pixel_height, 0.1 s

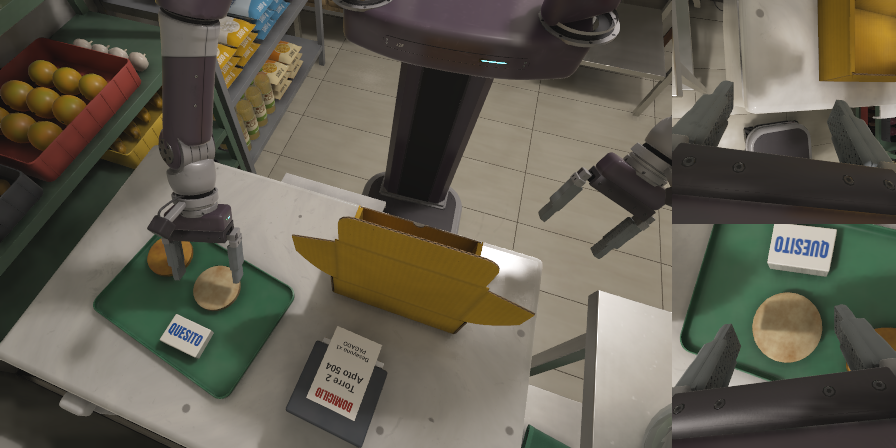R -241 615 251, -4 83 -56, -100 1 7, 94. L 373 555 293, -49 80 -34, -81 -28 51, 94. Base. Camera 682, -2 87 49, 100 3 0

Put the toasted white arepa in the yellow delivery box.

R207273064500501501500 L573229127500500500500 B500500500
